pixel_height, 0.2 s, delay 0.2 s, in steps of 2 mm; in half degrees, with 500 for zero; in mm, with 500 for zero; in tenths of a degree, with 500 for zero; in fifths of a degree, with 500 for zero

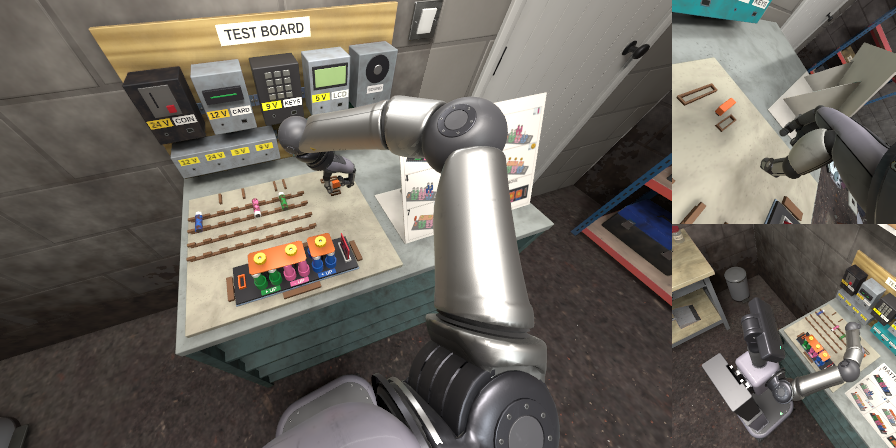R 9 442 467, 0 100 -1, 92 1 38, 25, tips 13 13 105, 12 65 105, 5 37 63, -8 34 55. Base. Head -25 52. Camera 1385, 0 79 61, 100 0 0

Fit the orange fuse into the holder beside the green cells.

R336172458501494500498t500501500i500499500m500500501r500500500
